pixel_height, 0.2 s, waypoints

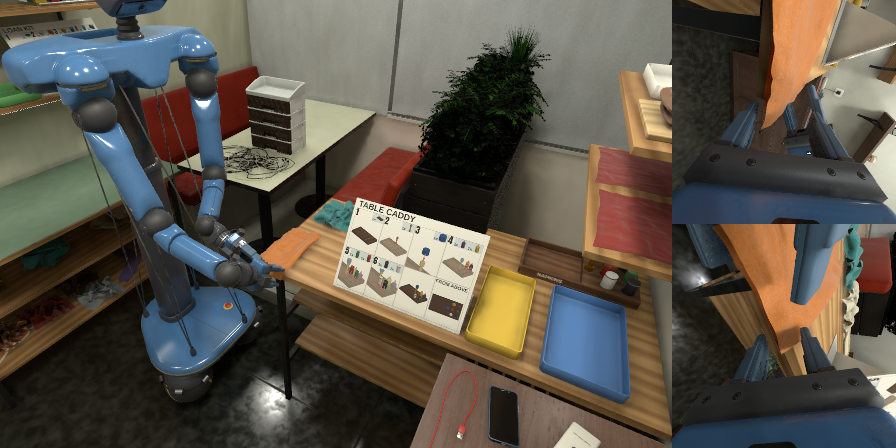R -180 914 1024, 53 57 62, 37 -82 44, 46. L -264 901 1064, 79 42 -44, 37 -91 -20, 70. Base. Camera 915, 1 56 83, 100 -2 0

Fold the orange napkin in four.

R276275000 L253263018 B500500500
